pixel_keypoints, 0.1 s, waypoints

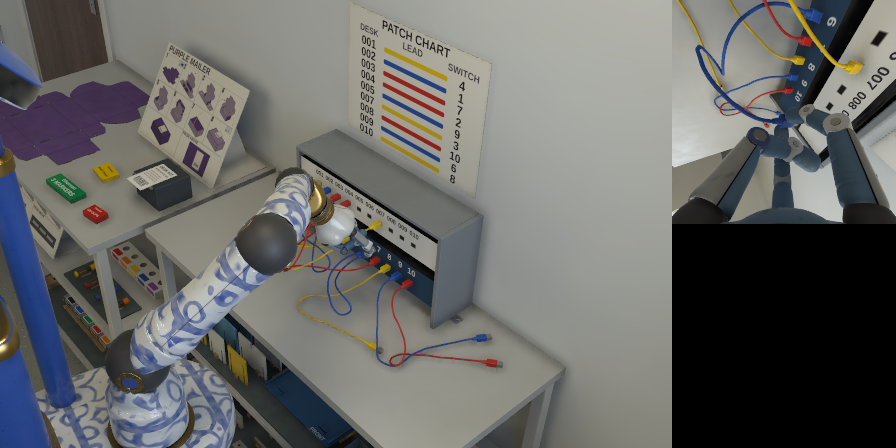R 55 58 1752, 55 52 65, 74 -66 -9, 20, tips 0 29 102, 13 3 143, -12 3 144. Base. Camera 1291, 0 -80 -59

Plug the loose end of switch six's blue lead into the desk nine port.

R526494512546536519553521522t500500500i486498493m515499492 B500500500
